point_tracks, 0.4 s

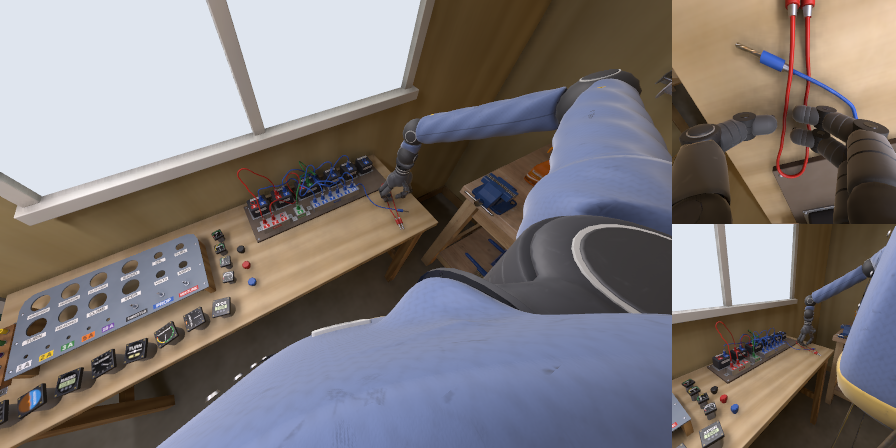R 280 -127 1098, 0 55 84, -99 12 -8, 16, tips 0 -20 159, 15 19 160, -15 19 160. Base. Head -24 57. Camera 871, 0 -55 -84
0: (398.0, 179.7, 0.998)
1: (395.8, 196.8, 1.099)
2: (388.7, 197.6, 1.096)
3: (0.000, -0.020, 0.159)
4: (0.015, 0.019, 0.160)
5: (-0.015, 0.019, 0.160)
base: (0.000, 0.000, 0.000)
head: (-0.411, 0.988)

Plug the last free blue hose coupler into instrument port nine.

0: (397.7, 180.5, 1.002)
1: (395.6, 197.4, 1.104)
2: (388.5, 198.2, 1.101)
4: (0.015, 0.018, 0.160)
head: (-0.409, 0.987)
